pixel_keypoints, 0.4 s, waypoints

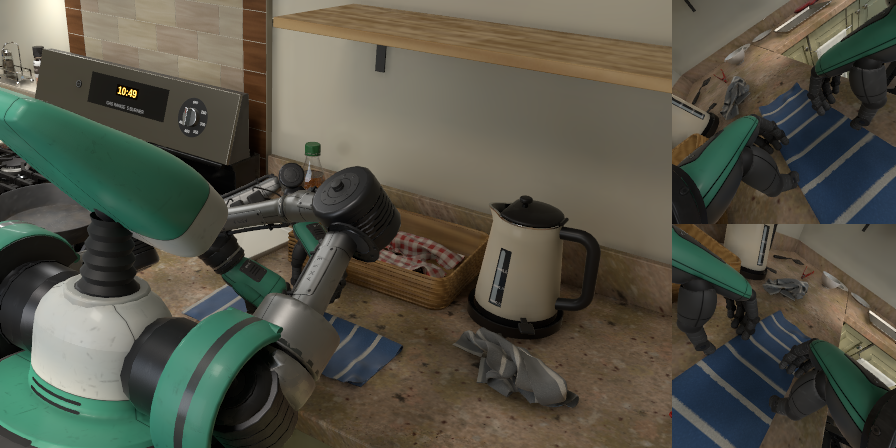R -111 170 1246, 6 83 55, 93 15 -33, 43, tips 14 18 124, 21 76 126, 4 76 125, -12 76 122, -28 78 109. L -51 133 1333, -15 95 27, -70 -29 65, 43, tips 15 -18 124, 21 -76 125, 4 -76 125, -13 -76 122, -27 -78 109. Base. Camera 1638, 4 -91 -42

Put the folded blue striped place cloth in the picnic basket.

R426581510418655509452667508t500500500i500500500m500500500r500499500l500499500 L479532507460611508483631505t500501500i500500500m500500500r500499500l500501500
